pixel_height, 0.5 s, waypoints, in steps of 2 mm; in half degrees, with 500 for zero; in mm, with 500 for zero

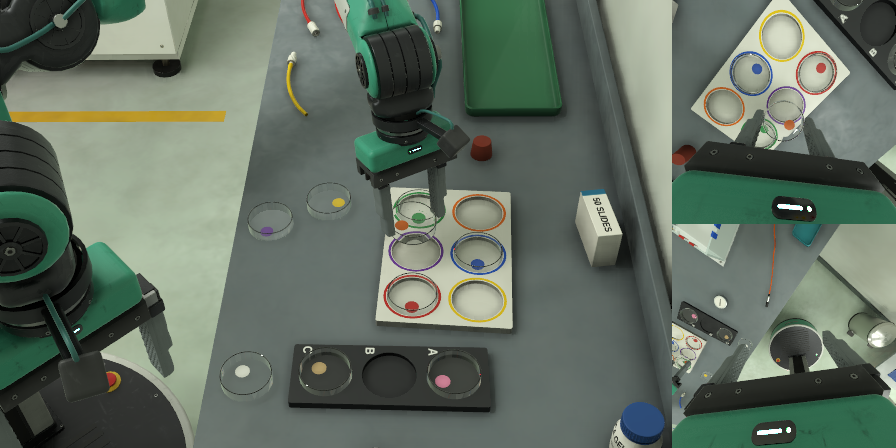R -211 560 375, 0 100 0, -75 0 -66, 110. L 49 805 801, 8 98 -17, -90 0 -43, 59. Camera 1685, -4 71 70, 100 6 0

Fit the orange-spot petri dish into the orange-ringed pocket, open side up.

R090404563500500500500 L476191436504499502496
